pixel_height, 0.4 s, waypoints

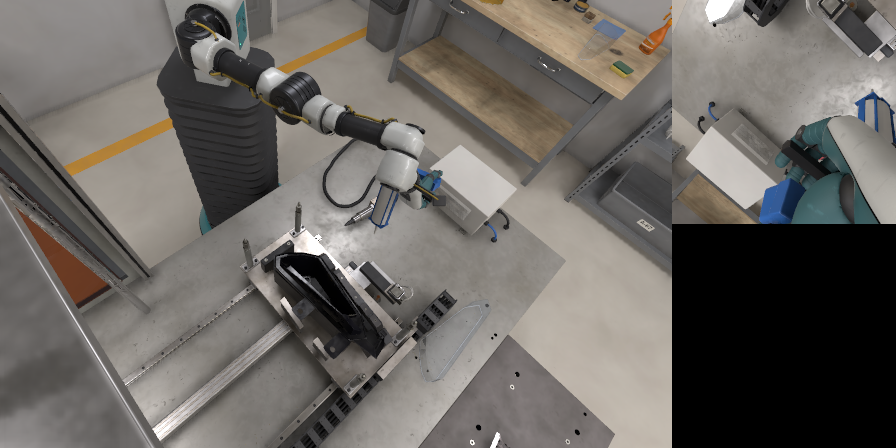R 336 721 556, 73 24 65, -7 96 -28, 43, tips 14 15 125, 23 79 125, 4 69 125, -14 74 123, -28 86 110. Base. Camera 1182, 10 86 50, 99 -11 0

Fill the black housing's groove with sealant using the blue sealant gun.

R434183464500500499485t502513499i500495500m500493498r500495499l501497501 B459443507
